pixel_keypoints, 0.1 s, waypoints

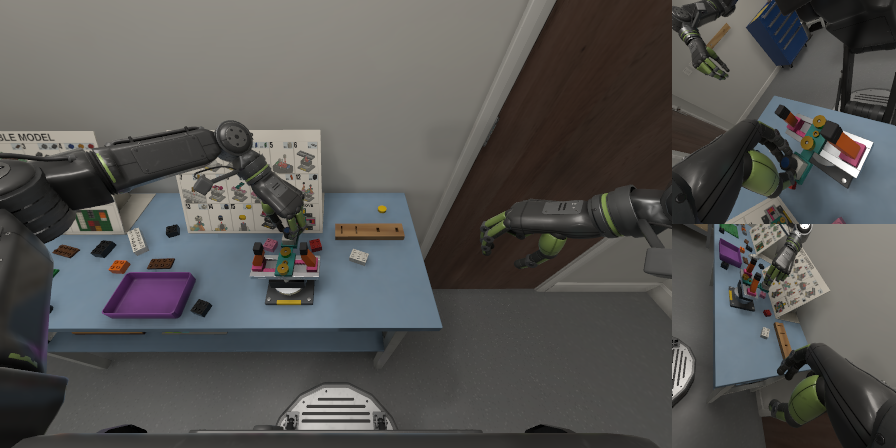R 307 55 434, 1 65 76, -77 -49 42, 37, tips 15 21 124, 24 73 126, 6 73 125, -10 40 66, -21 39 60. L -116 15 569, 1 65 76, -88 -36 32, 17, tips 16 -31 124, 23 -63 125, 6 -61 125, -10 -42 57, -21 -41 52. Base. Head 0 49. Camera 1405, 0 -66 -75

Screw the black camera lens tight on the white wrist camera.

R710475501684557501651532501t499500500i500500500m500500500r500501500l500500500 L443452507452504505452514500t499493498i499503499m500503499r499500499l500500499 B500500500 E500500
